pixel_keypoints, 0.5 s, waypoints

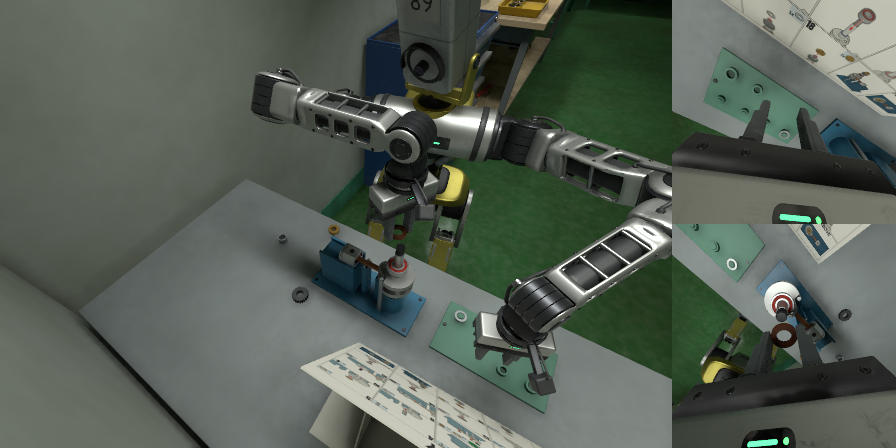R 122 11 619, 6 66 75, -90 35 -24, 33. L 301 252 602, 6 66 75, -97 -13 19, 39. Base. Camera 764, -5 -66 -75

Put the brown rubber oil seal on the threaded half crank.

R571454500568518494559523506 L678656500 B500500500
